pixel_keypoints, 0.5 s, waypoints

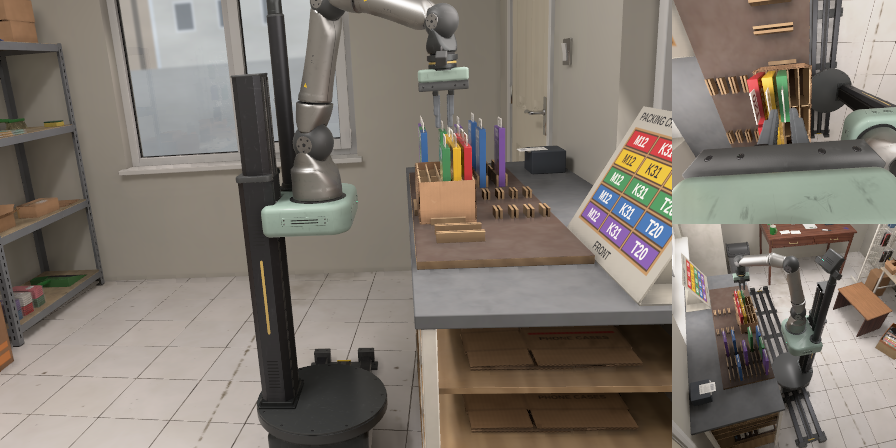R 251 -237 1387, 7 96 25, -99 4 12, 16. Base. Camera 1251, -7 -96 -25

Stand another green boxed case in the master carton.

R606254565614328564599330564 B500501500
